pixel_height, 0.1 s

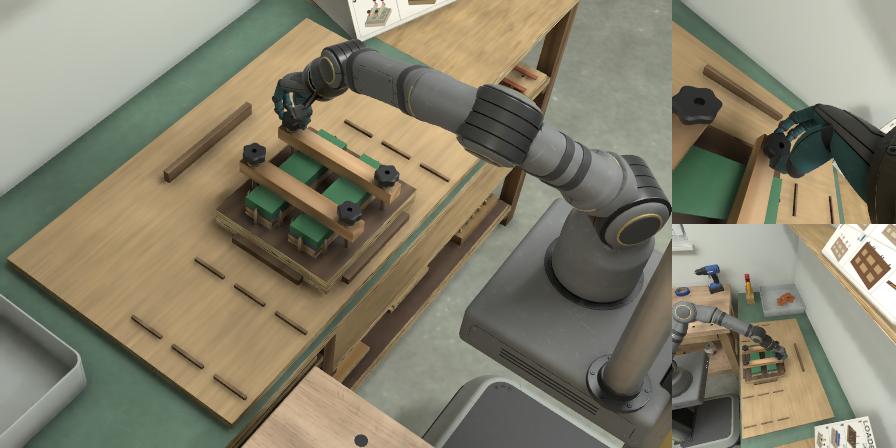R 2 1183 1181, 0 100 -2, -60 2 80, 25, tips 8 21 103, 23 58 105, 4 59 105. Base. Camera 1326, 5 78 63, 100 -6 0

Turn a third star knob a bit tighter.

R292117143502563500485t511533485i494478491m500487495 B500500500
